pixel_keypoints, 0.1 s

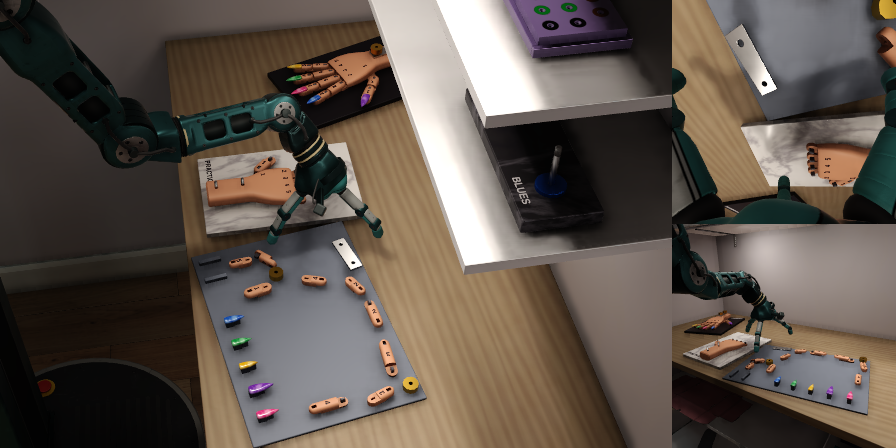R -19 -12 1881, 7 66 75, -87 -33 37, 148, tips 0 -108 135, 94 55 137, -95 55 137. Base. Camera 1389, 0 -70 -72

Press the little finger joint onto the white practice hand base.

R478430497t500500500i499500500m500500500 B500500500
